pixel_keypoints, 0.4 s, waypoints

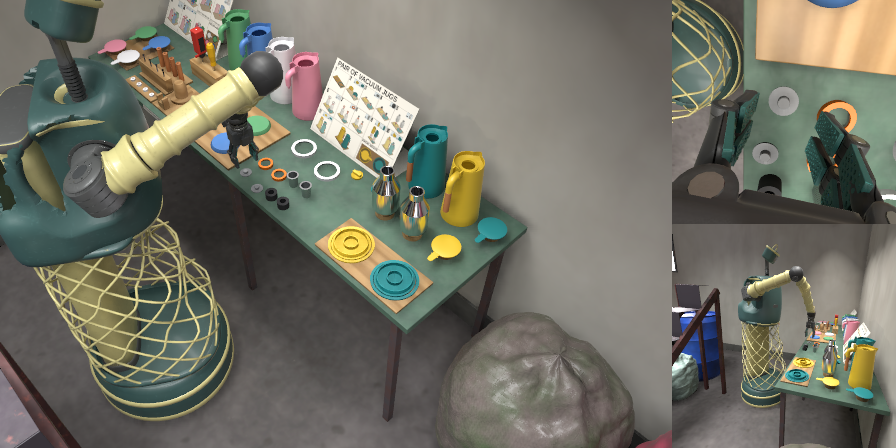R -332 -241 2337, 2 66 75, 85 -41 34, 62. Base. Camera 1665, -1 -66 -75

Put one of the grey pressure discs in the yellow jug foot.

R403364506397408506417395506 B500500500
